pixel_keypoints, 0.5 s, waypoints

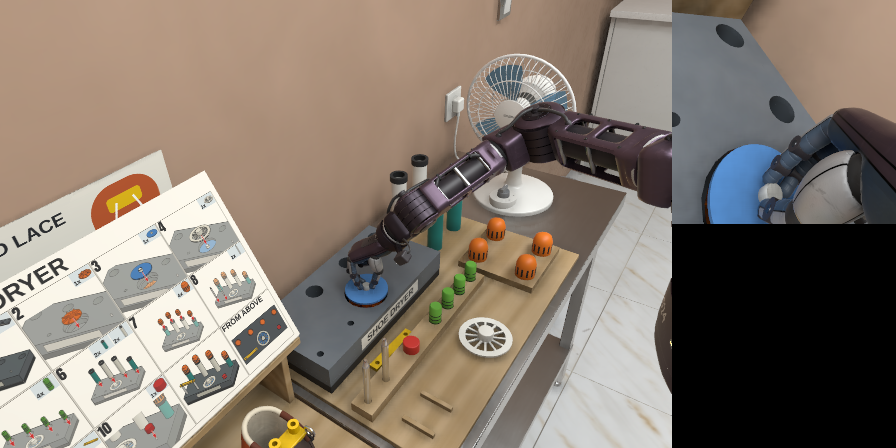R 59 117 1039, 8 82 57, -95 -12 30, 8, tips 13 27 105, 20 48 106, 5 48 105, -8 36 47, -18 35 43. Base. Camera 794, -8 -82 -57

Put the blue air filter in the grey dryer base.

R528521509533595508524593505t503517494i497487495m499494497r500500500l500500500 B500500500
